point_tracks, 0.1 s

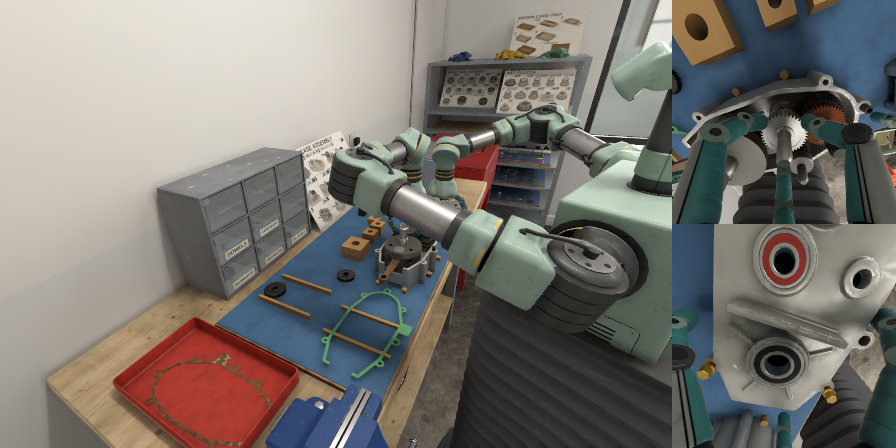R 365 -21 1119, 7 87 48, 71 30 -64, 142, tips 0 -99 136, 86 49 135, -85 49 136. L 206 11 921, 5 88 47, 34 -46 82, 44, tips 0 30 146, 25 -15 146, -27 -16 146. Base. Camera 567, -6 -88 -47
0: (442.2, 185.2, 1.061)
1: (418.7, 210.6, 1.171)
2: (461.1, 224.0, 1.067)
3: (0.000, -0.099, 0.136)
4: (0.086, 0.049, 0.135)
5: (-0.085, 0.049, 0.136)
10: (408.7, 188.3, 0.864)
11: (408.1, 221.9, 0.947)
12: (404.5, 232.4, 0.894)
13: (0.000, 0.030, 0.146)
14: (0.025, -0.015, 0.146)
15: (-0.027, -0.016, 0.146)
base: (0.000, 0.000, 0.000)

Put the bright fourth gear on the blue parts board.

10: (408.8, 186.1, 0.860)
11: (407.8, 221.1, 0.937)
12: (405.1, 229.1, 0.897)
13: (0.000, 0.019, 0.143)
14: (0.014, -0.009, 0.141)
15: (-0.014, -0.007, 0.142)
